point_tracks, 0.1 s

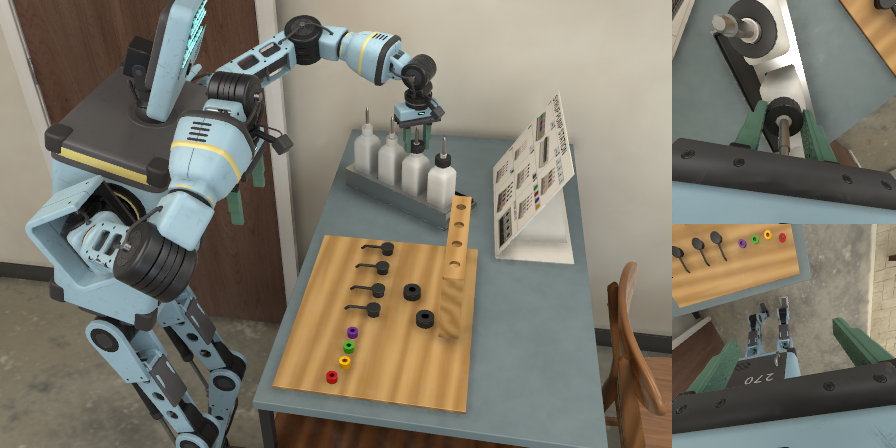R -158 -46 1304, 3 80 60, -23 59 -78, 110. L 211 -205 1887, 4 80 60, -96 20 -20, 40. Base. Camera 1172, -4 -80 -60
0: (240.1, 139.9, 1.232)
1: (258.7, 178.1, 1.355)
2: (235.6, 218.5, 1.254)
10: (417.0, 103.4, 1.816)
11: (405.0, 146.7, 1.881)
12: (426.4, 142.6, 1.894)
base: (0.000, 0.000, 0.000)

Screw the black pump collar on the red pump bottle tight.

0: (240.2, 139.8, 1.233)
1: (258.7, 178.0, 1.355)
2: (235.7, 218.4, 1.254)
10: (417.3, 103.2, 1.817)
11: (406.2, 144.0, 1.892)
12: (425.8, 145.0, 1.884)
